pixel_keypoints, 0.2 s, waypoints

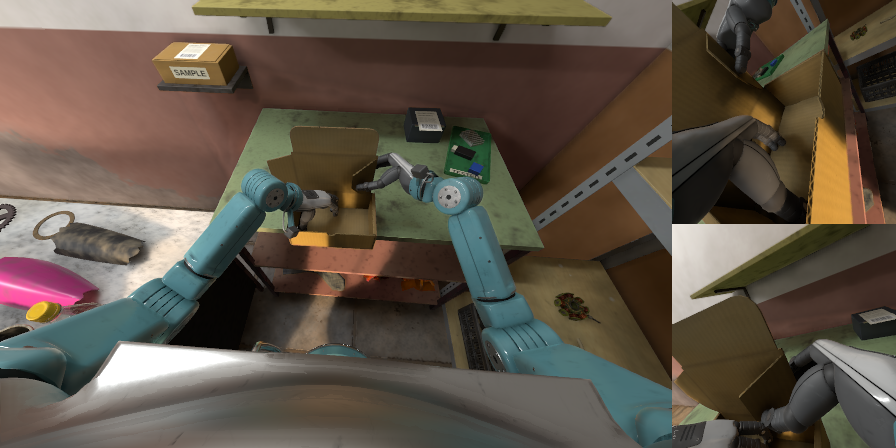R 65 -118 555, -87 15 46, 14 -83 54, 31, tips 14 13 124, 21 60 126, 4 59 125. L -45 -9 631, 1 52 85, -79 53 -31, 93, tips 15 9 123, 21 -97 126, 4 -100 124. Base. Head 4 57. Camera 1340, 0 -54 -84

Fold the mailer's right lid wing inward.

R574407504523437507525418500t501500500i500494500m500495500 L478459522468513521496486514t500493501i500500500m500501501 B500500500
